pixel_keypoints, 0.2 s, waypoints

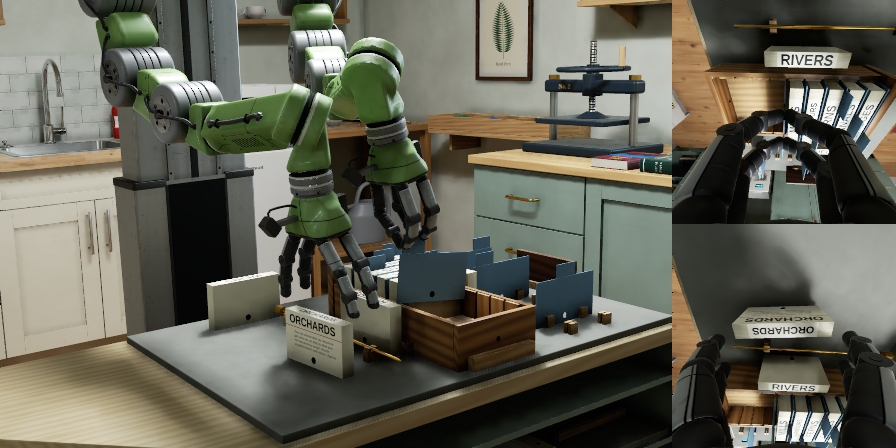R -12 99 1253, 13 95 27, -65 -13 75, 126, tips 18 -74 147, 18 74 147, -18 74 146, -18 -74 146. L 113 19 1321, 24 93 29, -56 -11 82, 0, tips 18 6 146, 18 -7 145, -18 -5 145, -18 4 145. Base. Camera 446, -3 -98 -19

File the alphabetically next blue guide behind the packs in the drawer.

R479482500t500500500i500500501m500500500r500500500 L555409500568521502577523499t500492496i500511496m500510495r500491496 B500500500
